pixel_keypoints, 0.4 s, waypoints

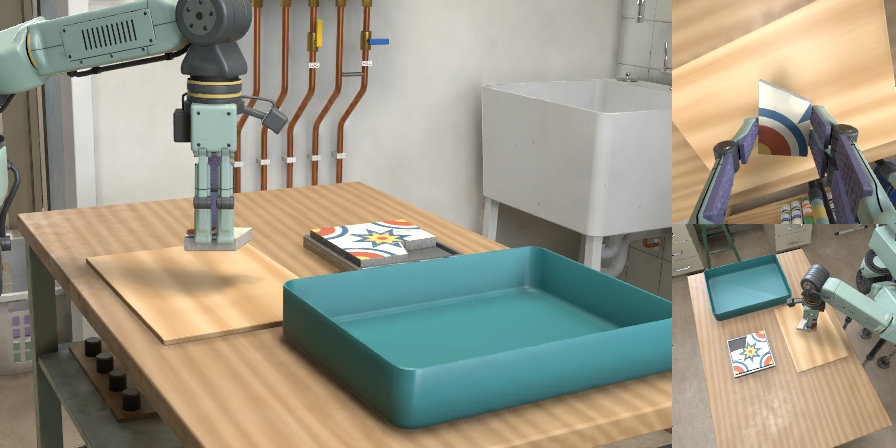R -146 -2 1208, -3 97 26, 9 26 -96, 51. Base. Camera 409, 3 -96 -27

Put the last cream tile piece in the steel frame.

R445340524461477515427490534 B500500500
